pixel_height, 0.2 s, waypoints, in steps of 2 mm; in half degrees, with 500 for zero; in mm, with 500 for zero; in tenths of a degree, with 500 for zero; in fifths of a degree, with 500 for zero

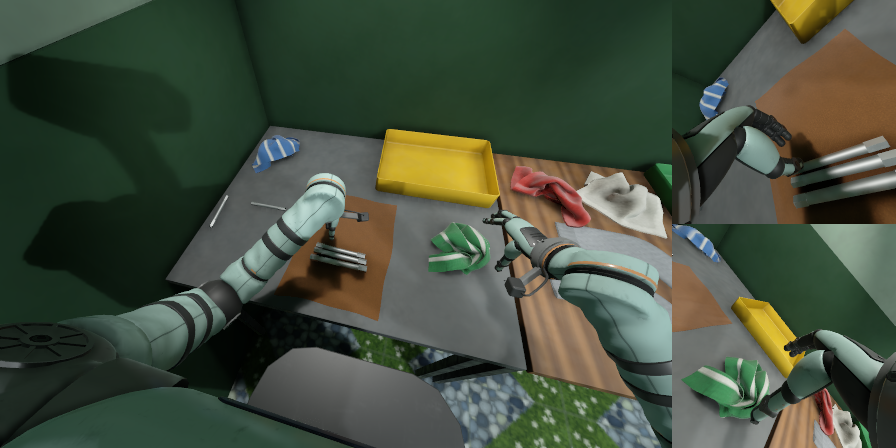R 313 439 260, 0 96 29, 0 -29 96, 81, tips 13 -10 103, 18 89 104, 3 90 105. L -27 540 364, -2 97 -23, 6 -22 -97, 28, tips 13 -19 104, 18 -60 105, 4 -60 105. Base. Head 14 49. Camera 1381, -2 81 58, 100 3 0

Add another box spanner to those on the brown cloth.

R493242471500500500500t500500500i500500500m500500500 L327226423507484502499t500500500i500500500m500500500 B500500500 E499500
